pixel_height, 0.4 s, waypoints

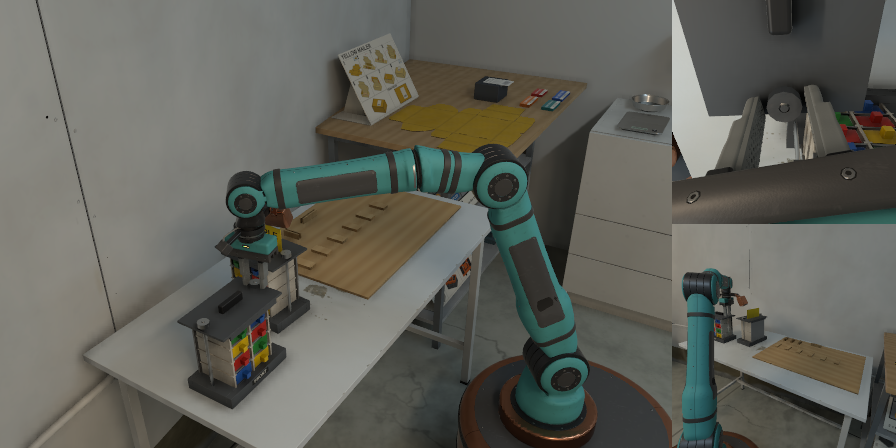R -208 833 1244, 0 100 0, -93 0 37, 34. Base. Camera 1045, -1 48 88, 100 2 0

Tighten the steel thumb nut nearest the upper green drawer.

R250269248500474500500 B500500500
